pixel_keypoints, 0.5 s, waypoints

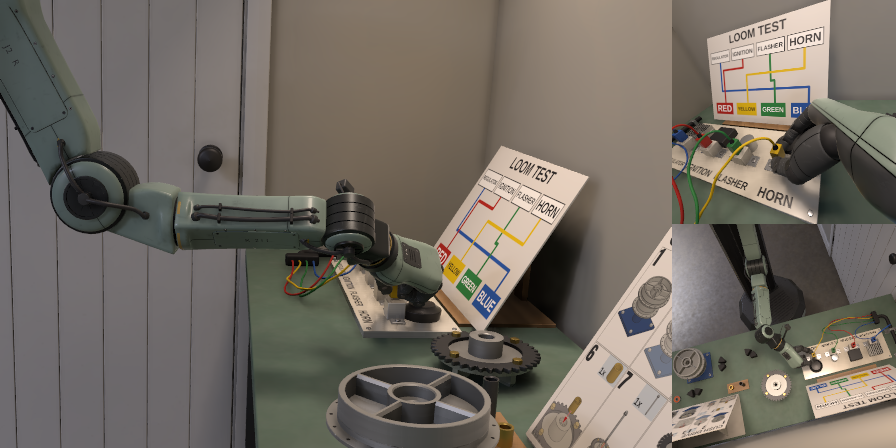R 102 106 1317, -15 52 84, 99 2 17, 5, tips 22 39 148, 22 72 150, 8 54 76, -13 52 68. Base. Camera 431, 5 -98 -20

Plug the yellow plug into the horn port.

R574560509551612508563612507t500522492i503478492m500499501r500499500 B500500500
